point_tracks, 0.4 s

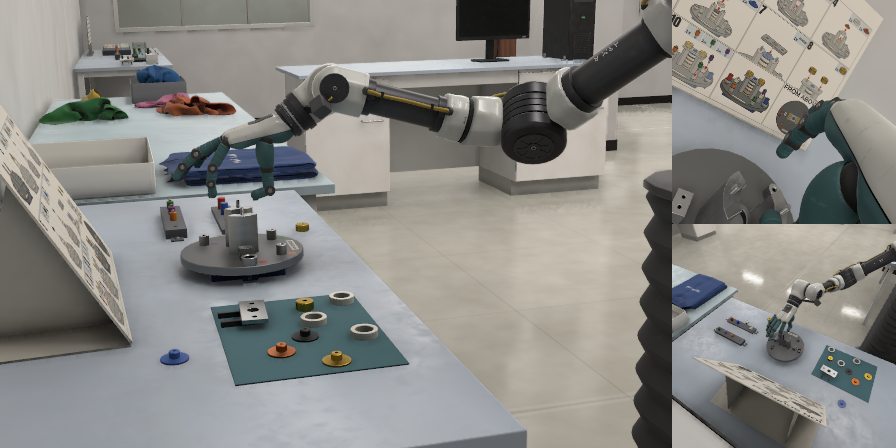R -160 -47 1357, -27 95 17, -96 -24 -18, 80, tips 15 12 112, 19 78 126, 4 137 115, -17 129 111, -36 110 96. Base. Camera 407, -2 -97 -25
0: (251.4, 117.6, 1.337)
1: (263.3, 200.2, 1.366)
2: (200.4, 184.6, 1.348)
3: (0.015, 0.012, 0.112)
4: (0.019, 0.078, 0.126)
5: (0.004, 0.137, 0.115)
6: (-0.017, 0.129, 0.111)
7: (-0.036, 0.110, 0.096)
base: (0.000, 0.000, 0.000)

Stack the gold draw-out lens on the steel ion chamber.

0: (251.4, 117.6, 1.336)
1: (260.3, 199.5, 1.365)
2: (203.5, 185.5, 1.349)
3: (0.014, -0.011, 0.124)
4: (0.015, 0.106, 0.124)
5: (0.006, 0.044, 0.078)
6: (-0.010, 0.040, 0.066)
7: (-0.021, 0.039, 0.061)
